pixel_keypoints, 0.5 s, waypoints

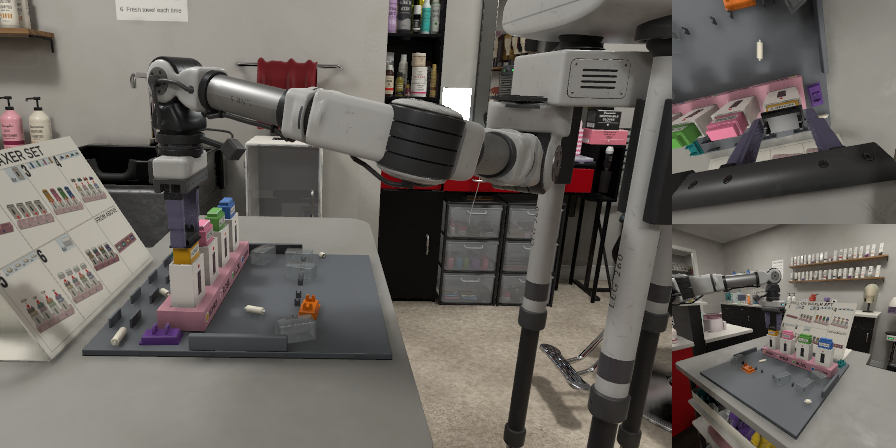R -231 13 788, -3 96 27, -2 27 -96, 60. Base. Camera 379, 2 -96 -26

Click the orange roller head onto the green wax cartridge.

R359360494366470493360489494 B500500500
